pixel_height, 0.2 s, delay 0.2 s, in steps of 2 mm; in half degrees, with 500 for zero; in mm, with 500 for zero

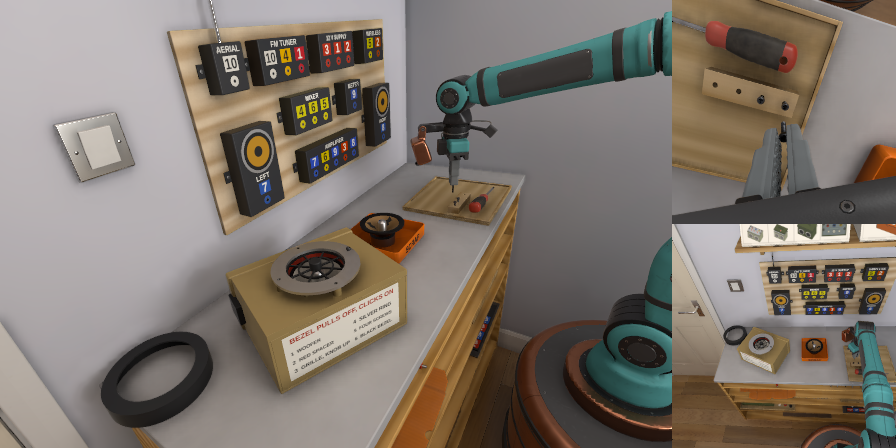R 288 377 930, 1 100 1, -10 1 -100, 7. Camera 1301, -5 46 89, 99 10 0

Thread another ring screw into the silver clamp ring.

R431183477499431501493
